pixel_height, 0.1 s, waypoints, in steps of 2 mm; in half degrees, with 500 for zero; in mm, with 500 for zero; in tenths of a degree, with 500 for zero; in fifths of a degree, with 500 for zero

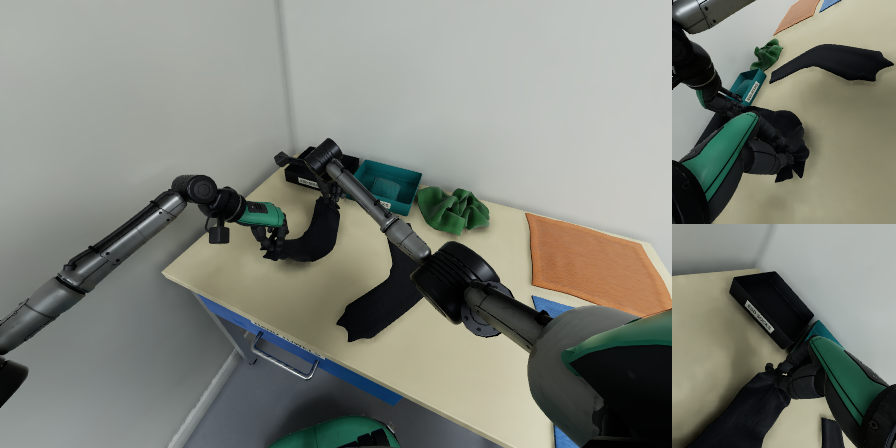R -14 451 558, 1 100 1, 17 -2 98, 0, tips 16 41 125, 23 53 127, 2 47 124, -12 46 122, -28 49 109. L -136 452 375, 0 100 3, -90 2 -44, 0, tips 14 -39 125, 21 -52 126, 4 -51 126, -12 -47 122, -28 -48 109. Base. Head -15 40. Camera 1332, 2 71 71, 100 -2 0

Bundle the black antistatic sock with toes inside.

R328191451500496500500t505542475i495472485m503491495r500501500l500500500 L276242450500498500500t507456474i498526487m501513493r500499500l500499500 B500500500
